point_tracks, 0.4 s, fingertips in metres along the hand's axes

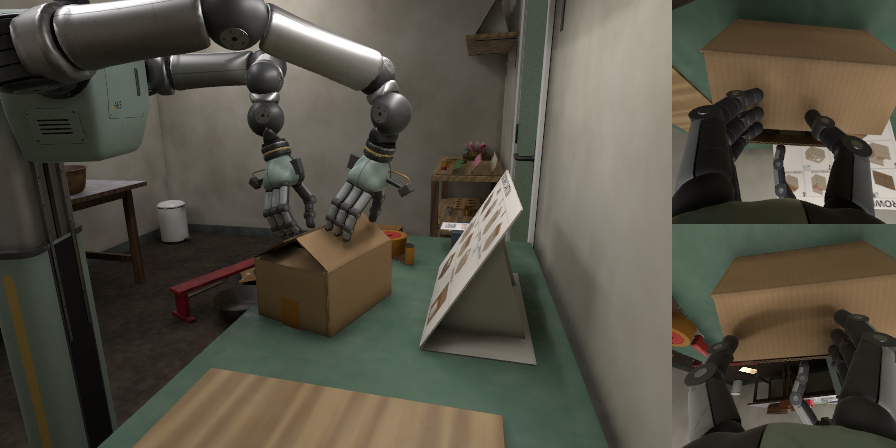R 44 -5 925, -25 86 44, -60 22 -77, 110, tips 0 -65 145, 23 63 147, 0 63 147, -23 63 147. L -78 1 937, 30 95 6, 58 -23 78, 48, tips 0 34 145, 23 -31 146, 0 -32 146, -23 -33 147. Base. Camera 427, -3 -96 -26
0: (372.6, 168.5, 0.872)
1: (372.6, 214.5, 0.975)
2: (337.6, 227.9, 0.875)
3 thumb: (0.000, -0.065, 0.145)
4 index: (0.023, 0.063, 0.147)
5 middle: (0.000, 0.063, 0.147)
6 ring: (-0.023, 0.063, 0.147)
10: (281.3, 169.4, 0.930)
11: (308.5, 220.1, 0.963)
12: (287.7, 227.5, 0.910)
13 thumb: (0.000, 0.034, 0.145)
14 index: (0.023, -0.031, 0.146)
15 middle: (0.000, -0.032, 0.146)
16 ring: (-0.023, -0.033, 0.147)
base: (0.000, 0.000, 0.000)

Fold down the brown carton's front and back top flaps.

0: (352.0, 171.4, 0.902)
1: (362.1, 218.6, 0.996)
2: (326.2, 232.9, 0.897)
6 ring: (-0.023, 0.055, 0.149)
10: (280.2, 182.6, 0.942)
11: (308.9, 231.5, 0.973)
12: (288.7, 239.7, 0.920)
14 index: (0.023, -0.032, 0.146)
15 middle: (0.000, -0.031, 0.146)
16 ring: (-0.023, -0.029, 0.147)
